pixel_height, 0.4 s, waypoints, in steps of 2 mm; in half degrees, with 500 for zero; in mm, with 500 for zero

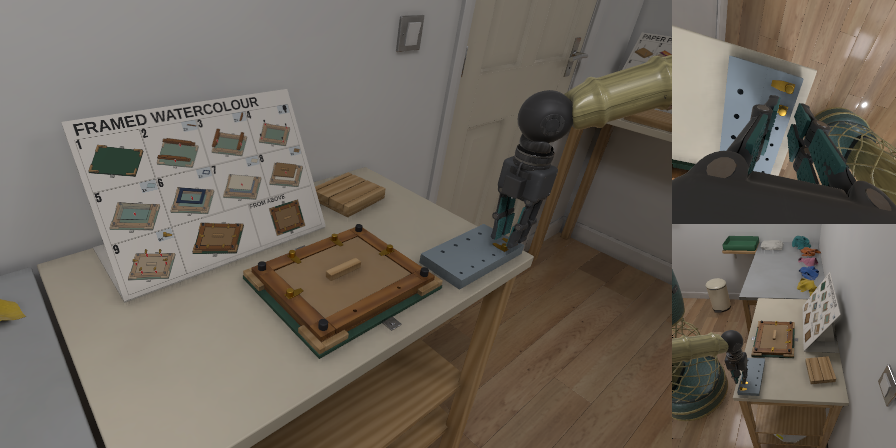R 366 450 733, 0 100 1, 61 0 -79, 23. Camera 1316, 3 52 85, 100 -5 0

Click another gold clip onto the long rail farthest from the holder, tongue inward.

R506239422499500500500
